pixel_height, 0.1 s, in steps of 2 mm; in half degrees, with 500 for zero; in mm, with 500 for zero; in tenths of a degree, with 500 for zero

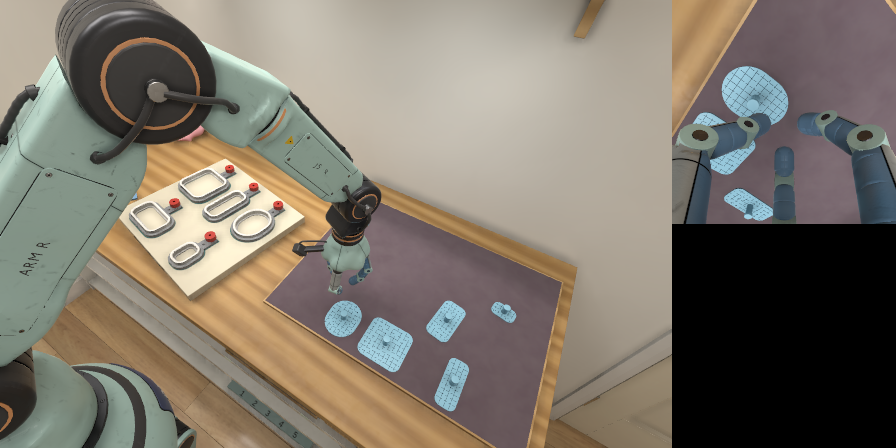R 39 626 428, -1 100 0, 39 0 92, 27, tips 0 -22 147, 19 11 147, -18 11 146. Base. Camera 1551, 3 72 69, 100 -4 0

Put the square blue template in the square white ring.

R359294462499497499501t500500500i500500500m499500501 B500500500
